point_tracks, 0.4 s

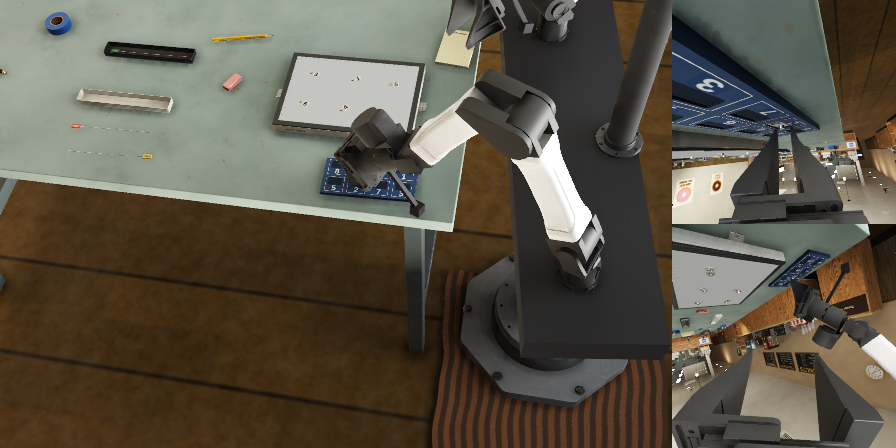R 246 -366 1622, -77 63 6, 37 52 -77, 75. L 38 -88 1675, -56 5 83, -55 72 -42, 15. Camera 2184, -9 -53 -84
0: (508.7, -3.8, 1.615)
1: (449.0, 27.6, 1.658)
2: (472.5, 44.4, 1.585)
10: (390.5, 173.5, 1.575)
11: (349.1, 185.5, 1.667)
12: (358.5, 173.2, 1.682)

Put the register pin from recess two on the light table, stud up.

0: (508.6, -3.8, 1.615)
1: (448.9, 27.6, 1.658)
2: (472.5, 44.5, 1.585)
10: (390.5, 173.9, 1.576)
11: (350.1, 184.7, 1.670)
12: (357.8, 174.7, 1.682)
